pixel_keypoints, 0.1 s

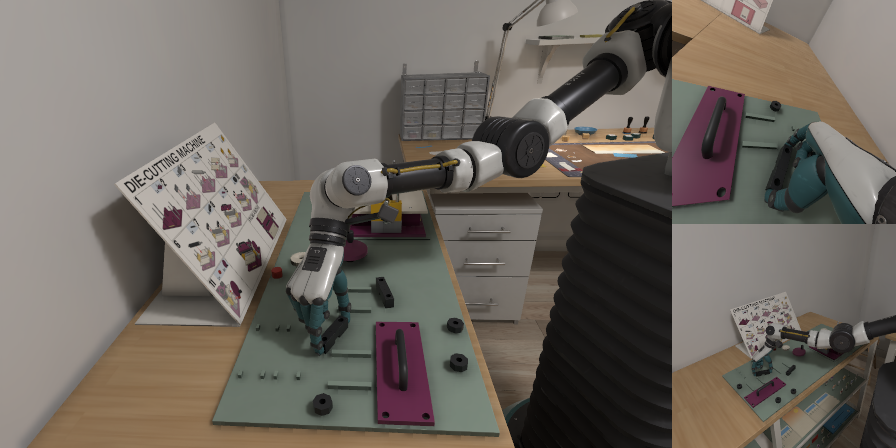R -5 170 635, 19 92 35, -52 40 -76, 42, tips 15 8 125, 15 87 126, 7 43 71, -10 40 63, -21 39 57. Base. Camera 455, -4 -90 -44

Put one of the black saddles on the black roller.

R480551495503639487488664505t502529496i503470496m500500497r500500497l501501498 B500500500
